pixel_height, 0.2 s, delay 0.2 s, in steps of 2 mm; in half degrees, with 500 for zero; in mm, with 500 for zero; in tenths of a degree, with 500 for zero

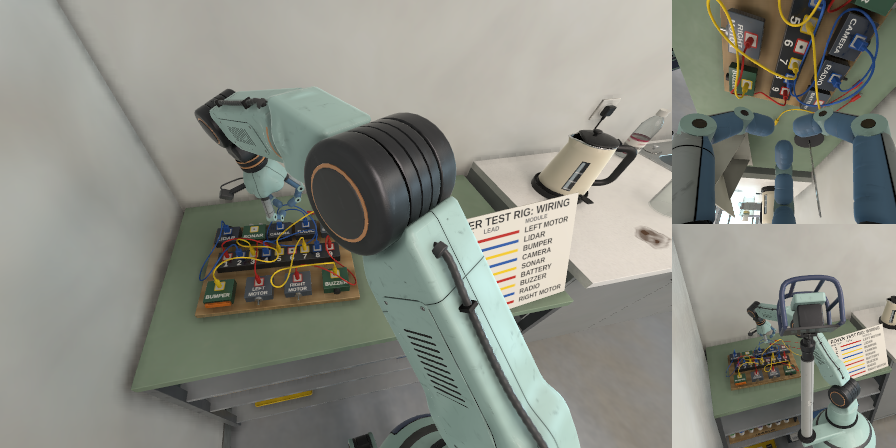R -126 444 466, 26 96 11, 11 -14 98, 20, tips 0 -19 132, 16 9 132, -15 9 132. Base. Camera 1554, 0 73 68, 100 0 0

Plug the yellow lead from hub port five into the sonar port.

R328204550474449486502t500500500i501501501m499501501 B500500500
